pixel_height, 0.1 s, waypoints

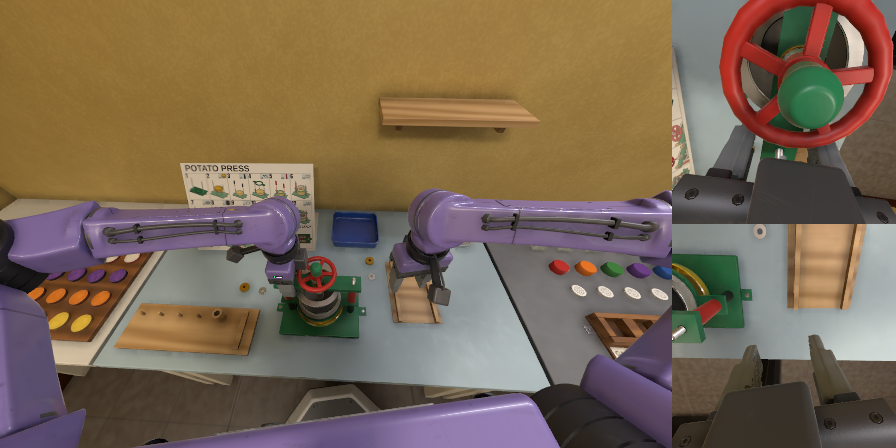R 156 452 228, 0 100 0, 99 0 16, 50. L -107 489 251, 0 100 0, -4 0 -100, 52. Base. Head -6 49. Camera 669, 0 75 66, 100 0 0

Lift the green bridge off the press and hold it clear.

R406281216500501499500 L290279180500500500460 B500500500 E500500
